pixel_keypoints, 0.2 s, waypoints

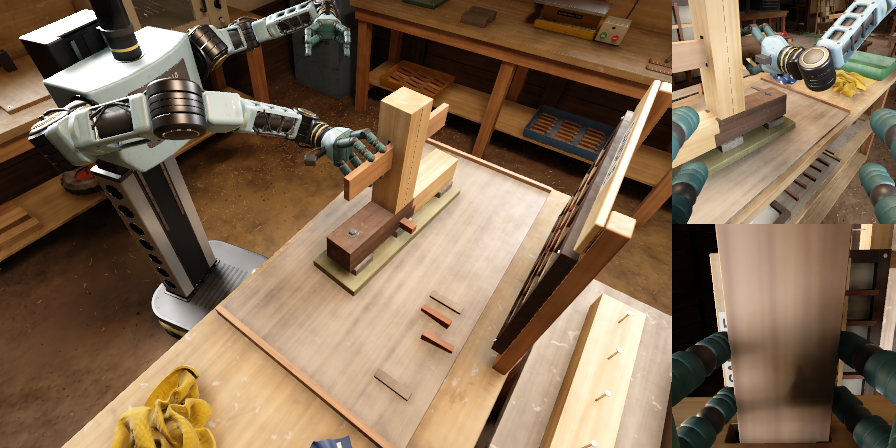R 80 -124 793, 73 51 -46, 1 66 75, 51, tips 19 -33 131, 19 34 130, -19 34 130, -19 -34 131. L -23 -503 1061, 3 83 -56, -100 1 -4, 95, tips 19 56 131, 19 -55 131, -19 -55 131, -19 55 131. Base. Camera 807, 0 -66 -75

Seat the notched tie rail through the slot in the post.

R496381503537399511536430496t500526493i498457482m498458483r498542483 L490201500469234500512235500t500500500i500500500m500499500r500500500 B500500500
